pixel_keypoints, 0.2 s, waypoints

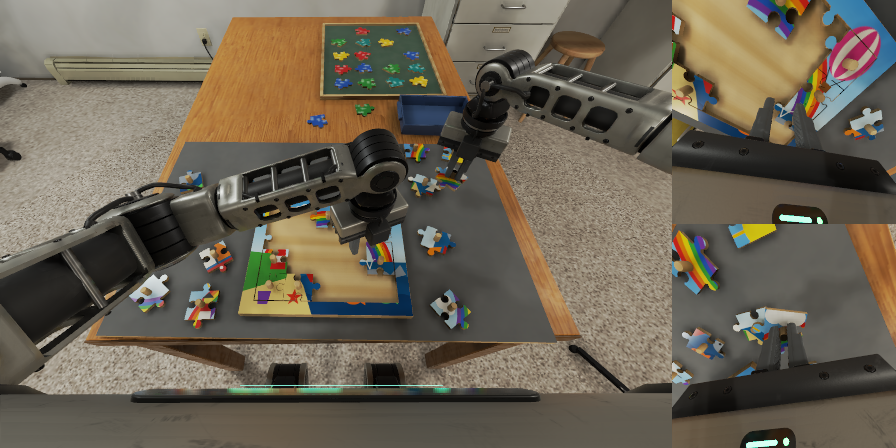R 257 -112 591, 0 54 84, 89 38 -25, 10. L 50 37 507, 0 54 84, 93 -31 20, 26. Base. Head 0 57. Camera 514, 0 -54 -84

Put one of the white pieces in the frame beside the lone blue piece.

R617357489593425487602429493 L498451534509505527486516528 B500500500
